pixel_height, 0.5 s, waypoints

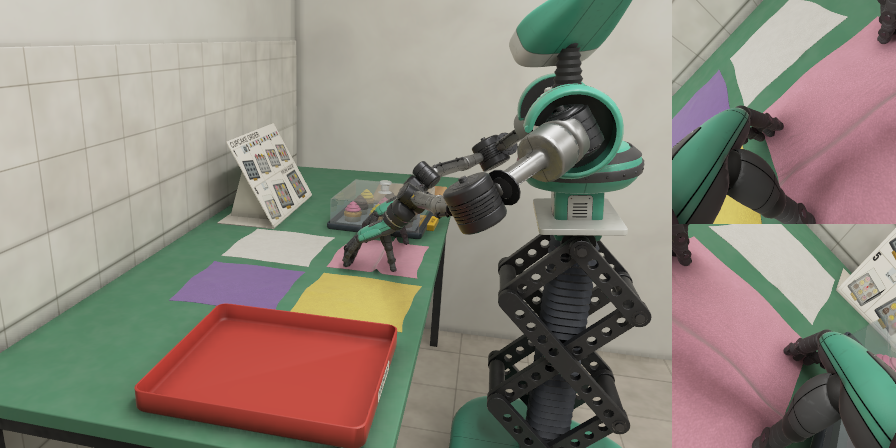R 155 570 1654, -1 100 -1, -99 -1 14, 96, tips 15 -12 123, 21 104 125, 4 106 126, -13 107 122, -28 104 102. L 102 570 1457, 0 100 2, 93 1 -37, 96, tips 15 12 123, 21 -106 124, 4 -106 125, -13 -107 122, -28 -104 102. Base. Camera 585, 1 30 95, 100 -2 0

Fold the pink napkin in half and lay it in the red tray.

R385239013500500500500t500500500i500501500m501500499r500500500l500500500 L371263015t500500500i500500500m500500500r500500500l500500500 B500500500
